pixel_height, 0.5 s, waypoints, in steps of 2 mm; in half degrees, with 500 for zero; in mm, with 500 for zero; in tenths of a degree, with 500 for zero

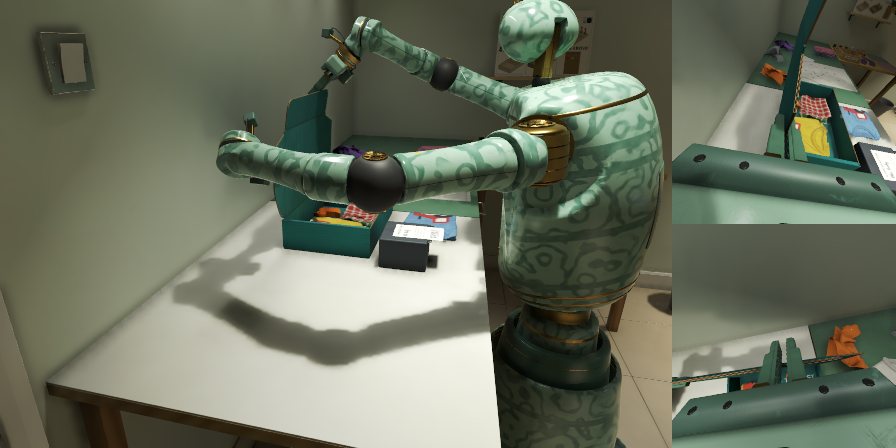R -62 120 1313, -68 71 19, 24 -2 97, 9. L -137 266 1026, 21 37 91, 97 3 -24, 2. Base. Camera 1266, 0 37 93, 100 0 0

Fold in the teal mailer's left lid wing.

R313092572500500500501 L280169499501477501498 B500500500
